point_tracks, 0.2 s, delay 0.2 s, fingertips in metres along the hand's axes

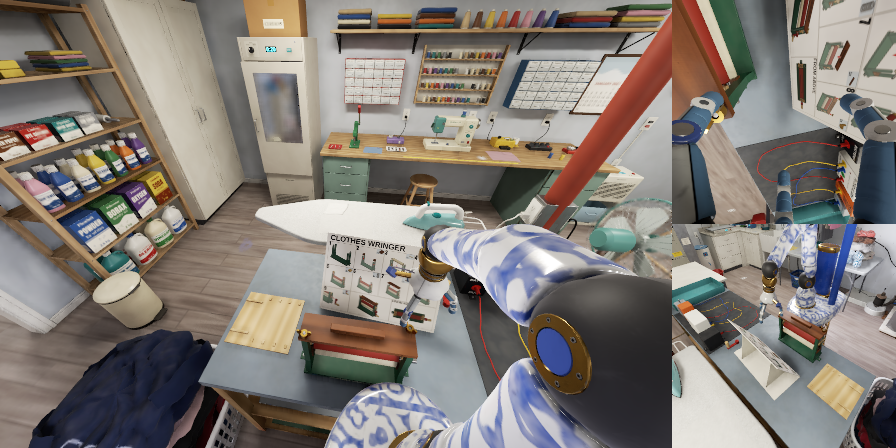R 237 216 620, 11 71 70, 75 -52 41, 139, tips 0 -80 145, 66 38 146, -66 38 147. Base. Camera 1624, 0 -77 -63
0: (428.6, 277.7, 0.537)
1: (402.8, 321.3, 0.587)
2: (436.8, 283.1, 0.653)
3 thumb: (0.000, -0.080, 0.145)
4 index: (0.066, 0.038, 0.146)
5 middle: (-0.066, 0.038, 0.147)
base: (0.000, 0.000, 0.000)

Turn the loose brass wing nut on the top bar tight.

0: (443.8, 283.7, 0.524)
1: (416.3, 327.0, 0.576)
2: (449.3, 288.2, 0.639)
3 thumb: (0.000, -0.075, 0.147)
4 index: (0.066, 0.038, 0.147)
